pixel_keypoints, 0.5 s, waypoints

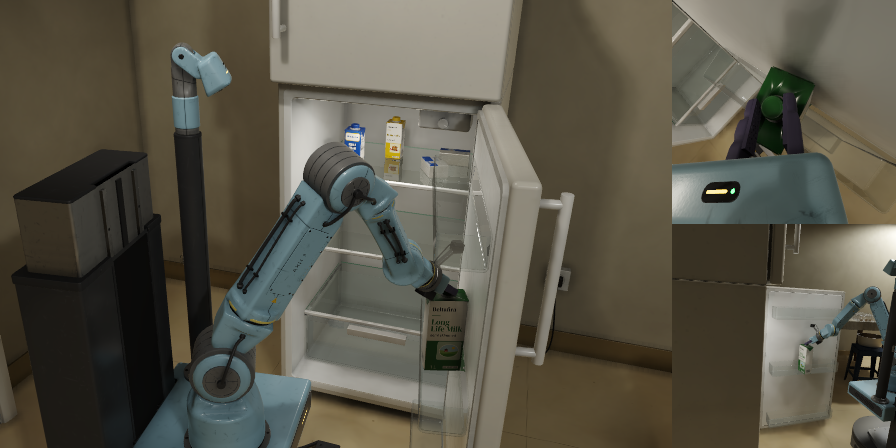R 265 152 1435, 65 38 66, 58 33 -75, 26. Base. Camera 1401, 3 -92 -39

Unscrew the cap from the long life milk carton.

R590576494604592503624605500 B500500500
